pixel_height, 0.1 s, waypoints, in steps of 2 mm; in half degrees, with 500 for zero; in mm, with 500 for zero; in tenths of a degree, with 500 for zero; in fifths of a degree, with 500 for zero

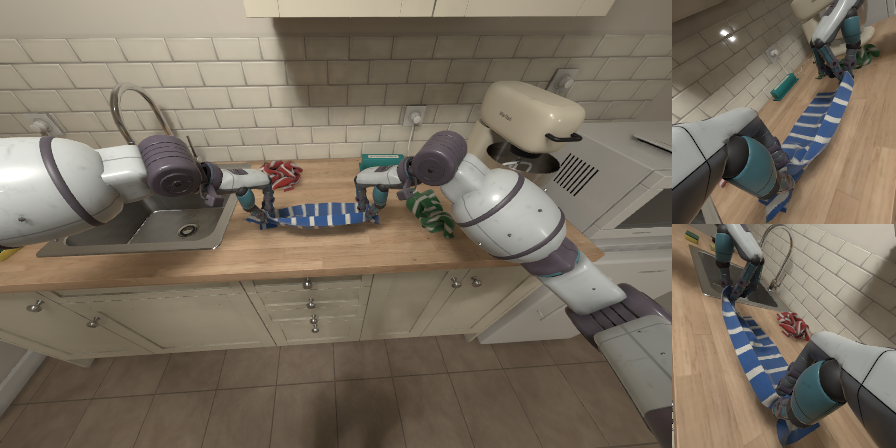R 85 425 483, -9 99 8, -70 -12 70, 0, tips 22 43 154, 30 63 155, 5 61 154. L -197 416 463, 7 99 11, -57 13 -81, 0, tips 21 -47 154, 29 -65 155, 6 -65 155. Base. Head -5 45. Camera 1447, 0 71 71, 100 0 0

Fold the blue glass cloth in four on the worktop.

R365213507500499501500t501516495i499490496m500496498 L264217511498500501500t502484495i499512495m500505498 B500500500
